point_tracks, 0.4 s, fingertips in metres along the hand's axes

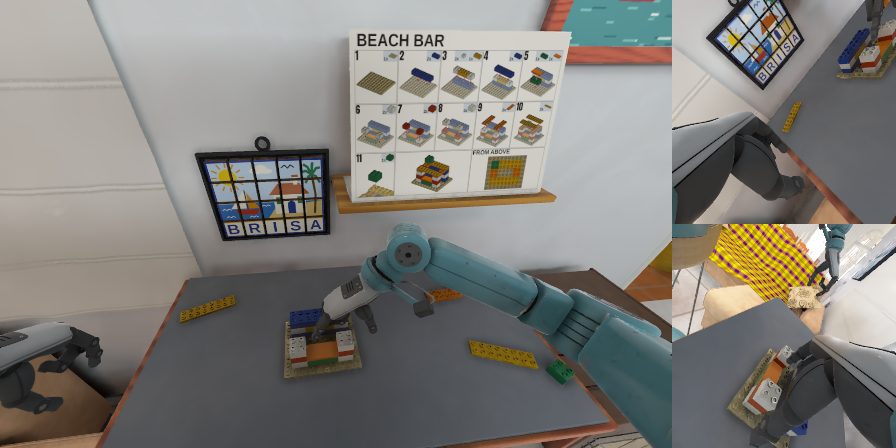R 16 215 485, 0 83 56, -99 8 -12, 71, tips 15 -12 123, 15 105 124, 6 44 74. L -388 231 363, 0 83 56, -15 56 -82, 26, tips 15 -18 124, 15 -75 125, 7 -44 74. Base. Head -16 34. Camera 548, 0 -83 -56
0: (344.1, 290.4, 0.419)
1: (365.4, 328.5, 0.491)
2: (319.8, 334.5, 0.480)
3 thumb: (0.015, -0.012, 0.123)
4 index: (0.015, 0.105, 0.124)
5 middle: (0.006, 0.044, 0.074)
10: (13.3, 332.0, 0.296)
11: (56.5, 396.3, 0.345)
12: (88.3, 362.9, 0.382)
13 thumb: (0.015, -0.018, 0.124)
14 index: (0.015, -0.075, 0.125)
15 middle: (0.007, -0.044, 0.074)
base: (0.000, 0.000, 0.000)
head: (-0.280, 0.592)

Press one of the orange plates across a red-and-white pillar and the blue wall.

0: (352.1, 285.2, 0.424)
1: (368.9, 325.4, 0.493)
2: (330.4, 327.5, 0.489)
3 thumb: (0.015, 0.001, 0.125)
4 index: (0.015, 0.093, 0.126)
10: (13.5, 331.9, 0.296)
11: (56.6, 396.3, 0.345)
12: (88.5, 362.8, 0.382)
head: (-0.278, 0.592)
